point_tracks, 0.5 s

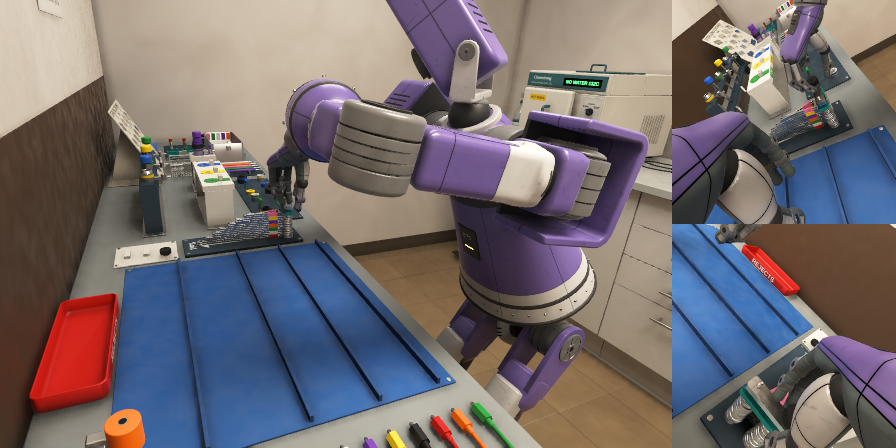R -126 -82 1133, -3 93 37, -74 23 -64, 31, tips 15 25 124, 24 69 126, 6 73 126, -10 42 59. L -92 -47 882, -3 93 37, 61 31 -73, 31, tips 15 -24 125, 24 -70 126, 7 -70 126, -10 -41 66. Base. Camera 462, 3 -93 -37
0: (287.5, 147.6, 1.089)
1: (295.5, 190.5, 1.150)
2: (280.0, 194.0, 1.117)
3: (0.015, 0.025, 0.124)
4: (0.024, 0.069, 0.126)
5: (0.006, 0.073, 0.126)
6: (-0.010, 0.042, 0.059)
10: (290.1, 142.9, 0.838)
11: (297.3, 203.9, 0.863)
12: (284.2, 197.2, 0.900)
13: (0.015, -0.024, 0.125)
14: (0.024, -0.070, 0.126)
15: (0.007, -0.070, 0.126)
16: (-0.010, -0.041, 0.066)
base: (0.000, 0.000, 0.000)

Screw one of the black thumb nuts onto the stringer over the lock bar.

0: (276.8, 145.4, 1.113)
1: (285.2, 187.5, 1.173)
2: (269.9, 190.8, 1.141)
3: (0.014, 0.024, 0.124)
4: (0.024, 0.070, 0.126)
5: (0.006, 0.068, 0.124)
6: (-0.010, 0.040, 0.065)
10: (290.2, 142.9, 0.838)
11: (297.5, 203.9, 0.863)
12: (284.3, 197.2, 0.901)
15: (0.006, -0.070, 0.125)
